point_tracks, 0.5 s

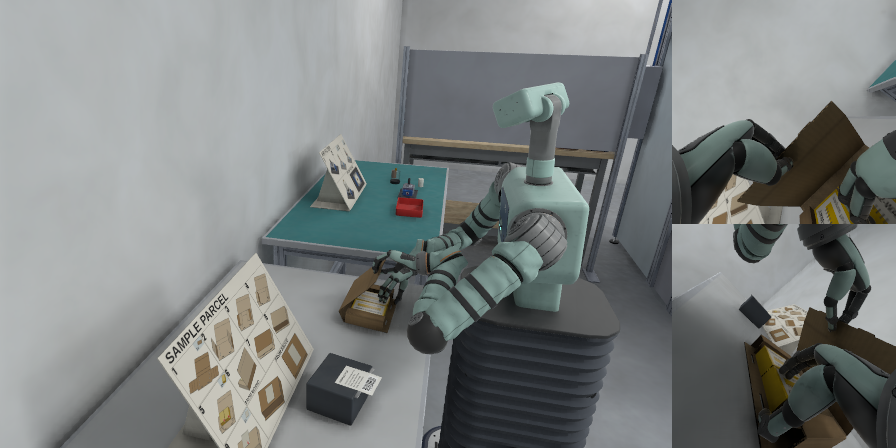R 162 230 1434, -39 92 0, -61 -25 -75, 53, tips 14 6 101, 18 71 105, 4 73 105. L 127 139 1359, -64 62 45, 71 70 6, 0, tips 13 -43 100, 14 -52 104, 4 -52 104. Base. Camera 787, 2 -92 -38
0: (404.2, 262.8, 1.433)
1: (394.8, 301.1, 1.461)
2: (382.2, 297.9, 1.406)
3: (0.014, 0.006, 0.101)
4: (0.018, 0.071, 0.105)
5: (0.004, 0.073, 0.105)
10: (409.6, 246.6, 1.305)
11: (382.1, 274.1, 1.359)
12: (377.1, 269.3, 1.358)
13: (0.013, -0.043, 0.100)
14: (0.014, -0.052, 0.104)
15: (0.004, -0.052, 0.104)
base: (0.000, 0.000, 0.000)

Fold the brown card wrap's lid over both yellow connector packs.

0: (402.9, 266.0, 1.436)
1: (394.7, 304.1, 1.468)
2: (380.7, 301.2, 1.409)
3: (0.014, -0.004, 0.101)
4: (0.018, 0.070, 0.105)
5: (0.003, 0.065, 0.107)
10: (419.4, 254.9, 1.306)
11: (387.7, 278.4, 1.360)
12: (383.4, 273.1, 1.357)
13: (0.017, -0.065, 0.086)
14: (0.017, -0.031, 0.094)
15: (0.004, -0.043, 0.100)
